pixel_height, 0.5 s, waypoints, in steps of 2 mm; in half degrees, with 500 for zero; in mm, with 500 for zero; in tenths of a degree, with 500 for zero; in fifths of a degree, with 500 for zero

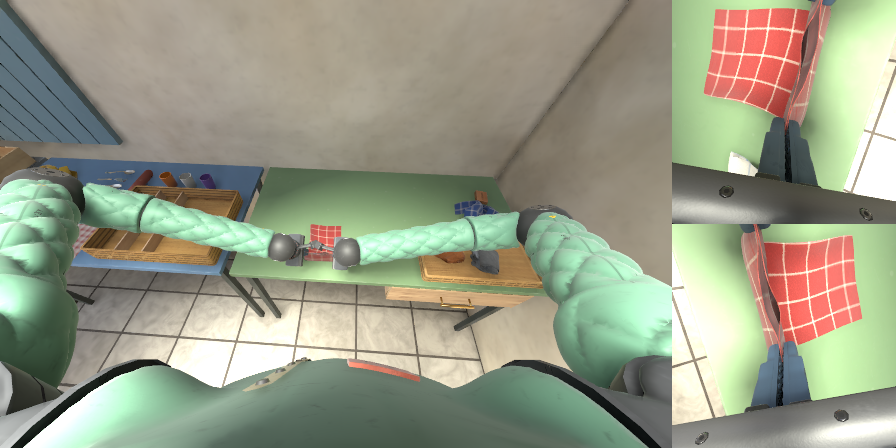R -1 768 439, -18 87 46, 5 -46 89, 2. L -121 770 450, 23 87 43, -6 45 -89, 2. Base. Head 0 52. Camera 1668, 0 79 61, 100 0 0

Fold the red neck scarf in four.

R335247457482500501498 L305245456482500501498 B500500500 E501500
